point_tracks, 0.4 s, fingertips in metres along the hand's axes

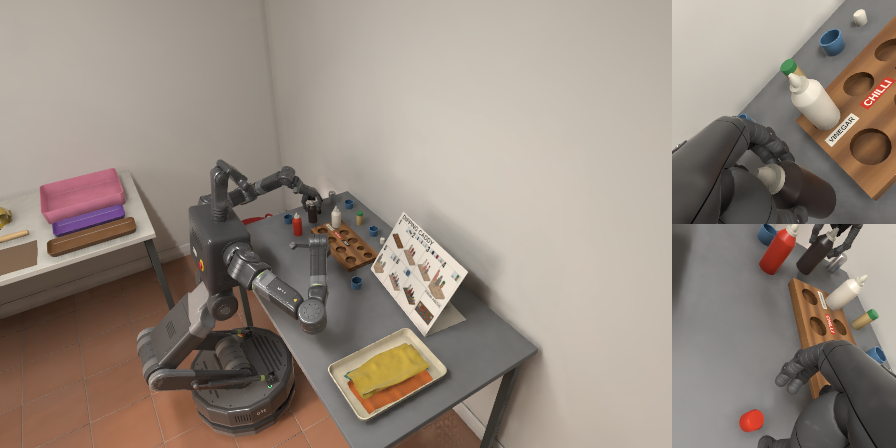R -75 169 1831, 3 81 58, 0 -58 81, 50, tips 15 14 124, 23 79 126, 6 79 125, -10 40 66, -22 39 59. L -118 -78 2134, 4 81 58, -96 20 -22, 39, tips 15 -20 124, 24 -74 125, 7 -74 125, -10 -40 59, -21 -39 53. Base. Camera 1281, -2 -81 -58
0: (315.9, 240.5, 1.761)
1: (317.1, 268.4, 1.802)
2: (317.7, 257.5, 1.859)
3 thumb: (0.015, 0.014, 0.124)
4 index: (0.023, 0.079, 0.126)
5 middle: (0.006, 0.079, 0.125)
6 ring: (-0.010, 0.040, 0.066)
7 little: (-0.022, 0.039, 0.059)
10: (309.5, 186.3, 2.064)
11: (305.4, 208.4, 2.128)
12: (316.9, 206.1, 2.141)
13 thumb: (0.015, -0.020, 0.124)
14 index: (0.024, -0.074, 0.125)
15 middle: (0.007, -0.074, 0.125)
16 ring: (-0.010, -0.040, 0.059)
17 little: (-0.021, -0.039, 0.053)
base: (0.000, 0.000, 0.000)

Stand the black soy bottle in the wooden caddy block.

0: (316.0, 240.6, 1.761)
1: (317.2, 268.5, 1.802)
2: (317.8, 257.6, 1.859)
5 middle: (0.006, 0.080, 0.125)
7 little: (-0.021, 0.039, 0.059)
10: (316.6, 190.4, 1.996)
11: (313.5, 212.6, 2.062)
12: (322.5, 211.3, 2.069)
13 thumb: (0.016, -0.041, 0.119)
14 index: (0.023, -0.062, 0.123)
15 middle: (0.006, -0.063, 0.122)
16 ring: (-0.010, -0.041, 0.057)
17 little: (-0.021, -0.040, 0.052)
